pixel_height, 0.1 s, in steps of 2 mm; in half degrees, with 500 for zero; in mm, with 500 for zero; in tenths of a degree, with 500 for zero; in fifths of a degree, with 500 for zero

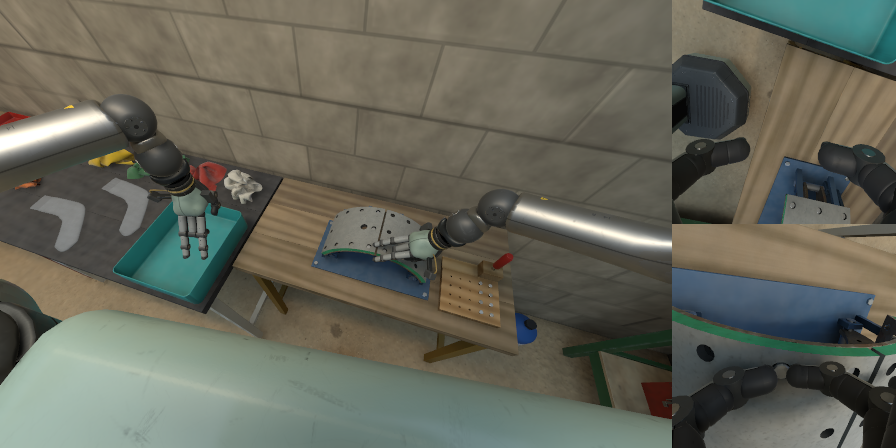R 197 665 324, -38 92 11, -92 -39 2, 5, tips 0 -14 129, 23 87 141, 0 9 131, -23 87 141. L -341 555 374, 1 100 0, 7 0 100, 45, tips 0 33 129, 23 -103 129, 0 -31 131, -23 -102 130. Base. Head 10 56. Camera 1649, 0 83 56, 100 0 0

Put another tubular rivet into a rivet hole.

R400257491500500500497i500500500m500499499r500500500 L211222547500500500499t500500500i500500500m500499501r500500500 B500500500
